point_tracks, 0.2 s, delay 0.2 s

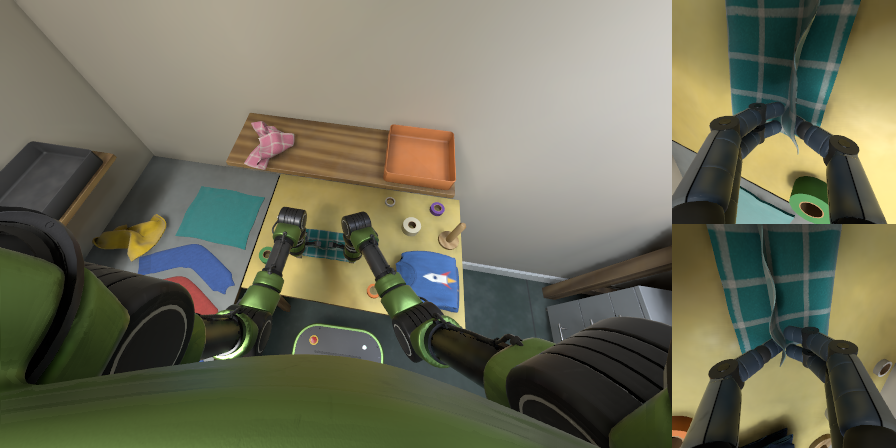R 64 99 997, 4 12 99, 10 -99 11, 0, tips 0 -8 143, 12 8 145, -12 9 145. L -133 82 1007, 4 12 99, -10 99 -11, 0, tips 0 8 143, 12 -8 145, -12 -9 145. Base. Camera 957, 0 -46 -89
0: (352.2, 247.8, 0.878)
1: (351.0, 250.9, 0.996)
2: (351.5, 245.8, 0.998)
3: (0.000, -0.008, 0.143)
4: (0.012, 0.008, 0.145)
5: (-0.012, 0.009, 0.145)
10: (295.5, 242.6, 0.888)
11: (301.0, 246.3, 1.006)
12: (301.6, 241.2, 1.008)
13: (0.000, 0.008, 0.143)
14: (0.012, -0.008, 0.145)
15: (-0.012, -0.009, 0.145)
base: (0.000, 0.000, 0.000)

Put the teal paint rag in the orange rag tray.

0: (352.3, 249.4, 0.868)
1: (350.7, 256.5, 0.984)
2: (351.9, 243.1, 0.990)
3: (0.000, -0.024, 0.146)
4: (0.012, 0.024, 0.147)
5: (-0.012, 0.024, 0.146)
10: (294.9, 244.0, 0.878)
11: (300.1, 251.7, 0.994)
12: (301.6, 238.4, 1.000)
13: (0.000, 0.025, 0.145)
14: (0.012, -0.023, 0.147)
15: (-0.012, -0.023, 0.146)
base: (0.000, 0.000, 0.001)
